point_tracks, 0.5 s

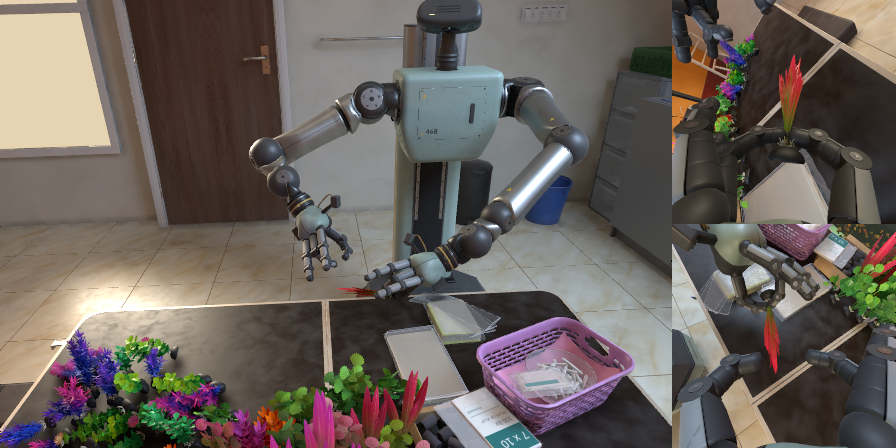R 13 88 1048, 58 81 -12, -45 19 -87, 44, tips 0 -32 129, 23 99 132, 0 30 131, -23 102 129. L 108 160 1037, -85 52 6, 31 41 86, 0, tips 0 13 129, 23 -78 145, 0 -5 130, -23 -79 145. Camera 673, -3 -91 -42
0: (310.3, 219.4, 1.063)
1: (346.7, 258.3, 1.076)
2: (334.2, 265.8, 1.020)
3: (0.000, -0.032, 0.129)
4: (0.023, 0.099, 0.132)
5: (0.000, 0.030, 0.131)
6: (-0.023, 0.102, 0.129)
10: (428.9, 266.6, 1.030)
11: (383.8, 295.4, 1.046)
12: (381.9, 293.0, 1.028)
13: (0.000, 0.013, 0.129)
14: (0.023, -0.078, 0.145)
15: (0.000, -0.005, 0.130)
16: (-0.023, -0.079, 0.145)

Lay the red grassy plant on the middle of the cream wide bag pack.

0: (284.3, 194.8, 1.117)
1: (317.2, 234.2, 1.111)
2: (299.5, 237.9, 1.060)
3: (0.000, -0.031, 0.130)
4: (0.023, 0.101, 0.130)
5: (0.000, 0.030, 0.130)
10: (429.8, 264.9, 1.037)
11: (385.7, 295.3, 1.043)
12: (384.7, 293.2, 1.025)
13: (0.000, 0.009, 0.127)
15: (0.000, 0.001, 0.127)
